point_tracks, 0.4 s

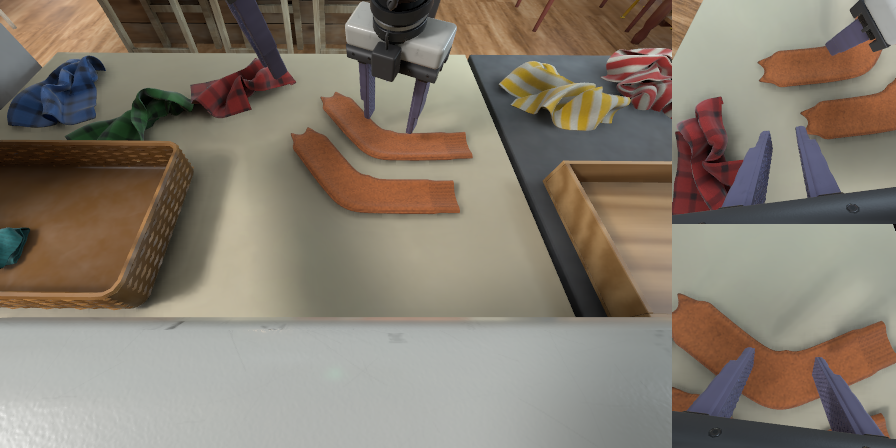R 97 -192 479, 13 30 95, 87 43 -25, 71. L -102 -258 426, 25 34 91, 54 73 -42, 29. Base. Head 0 60. Camera 1144, 0 -50 -87
0: (395.0, 56.0, 0.366)
1: (366.5, 107.7, 0.491)
2: (413.1, 124.1, 0.468)
10: (223.5, -29.3, 0.317)
11: (277.7, 68.5, 0.415)
12: (264.0, 53.8, 0.436)
base: (0.000, 0.000, 0.000)
head: (0.000, 1.046)

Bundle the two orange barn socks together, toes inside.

0: (433.5, 47.9, 0.356)
1: (393.7, 110.1, 0.474)
2: (435.6, 119.4, 0.461)
10: (229.5, -27.9, 0.321)
11: (281.0, 69.2, 0.419)
12: (267.3, 54.7, 0.440)
